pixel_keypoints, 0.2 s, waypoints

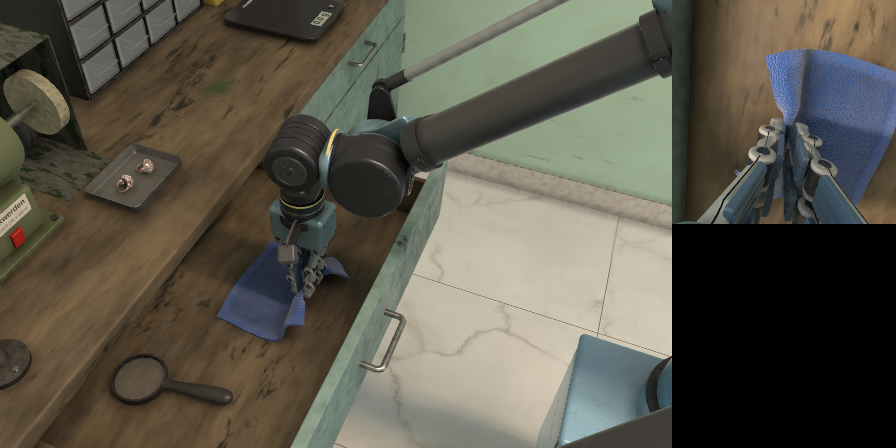R -46 85 1041, 1 71 71, -90 -30 32, 7. Camera 868, 0 -70 -71

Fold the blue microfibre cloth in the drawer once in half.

R448482502458566503447559501
